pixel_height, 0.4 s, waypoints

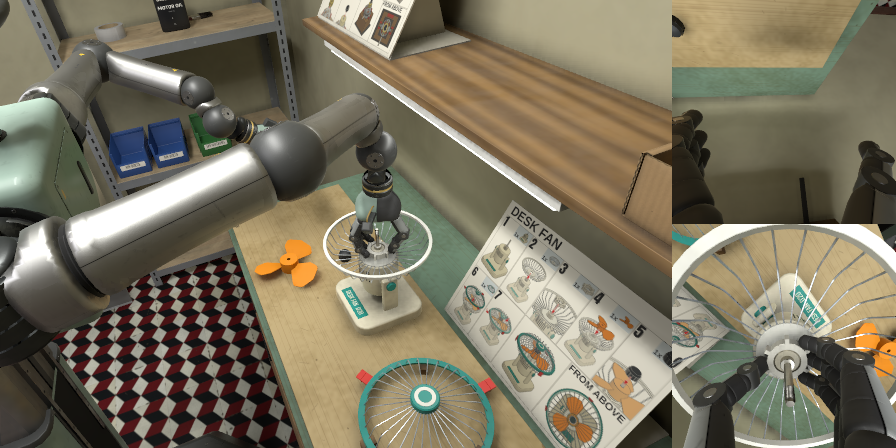R 32 658 765, -1 100 1, -97 -1 24, 41, tips 0 -26 144, 23 25 146, 0 32 147, -23 23 145. L -160 595 1092, 67 64 38, -40 -13 91, 126, tips 0 92 134, 23 -91 135, 0 -90 136, -23 -90 136. Base. Camera 850, -6 61 79, 100 10 0

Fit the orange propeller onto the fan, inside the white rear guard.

R378246192499598501485t500506499i500500500m500489498r500499499 L297152255t500500500i500500500m500500500r500499499 B500500500
